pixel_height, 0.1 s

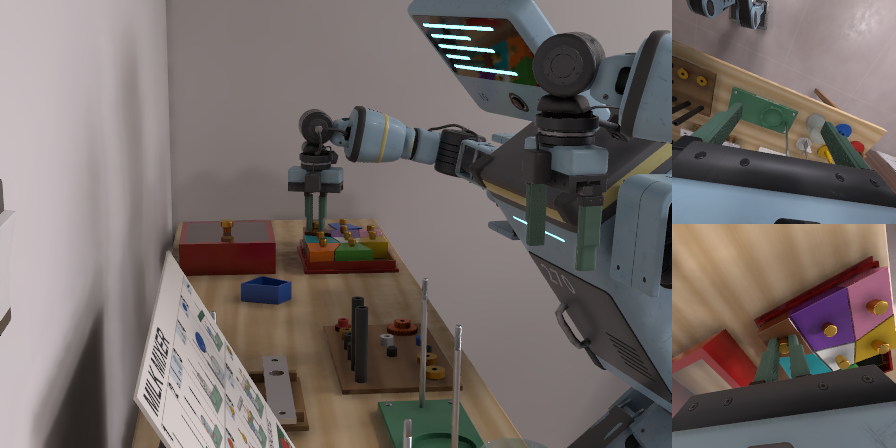R -40 472 2116, 0 100 0, 99 0 -15, 14. L 259 279 1137, 0 100 0, 27 0 -96, 110. Base. Camera 537, 0 22 98, 100 -1 0

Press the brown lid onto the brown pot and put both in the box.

R315226058500500500486 B500500500
